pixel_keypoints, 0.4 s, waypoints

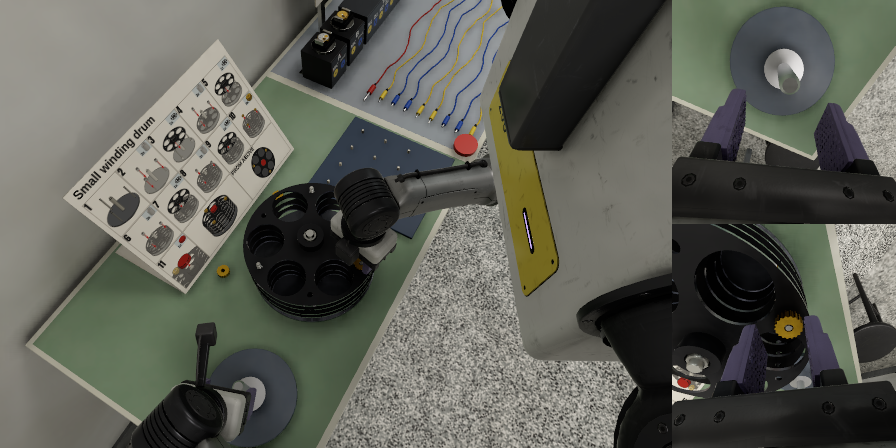R 43 52 765, 1 47 88, 74 59 -32, 36. L -166 261 673, 7 17 98, 98 16 -10, 62. Base. Camera 880, -1 -46 -89

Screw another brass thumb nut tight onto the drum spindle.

R482404550469456537501469549 L360786500 B500500500
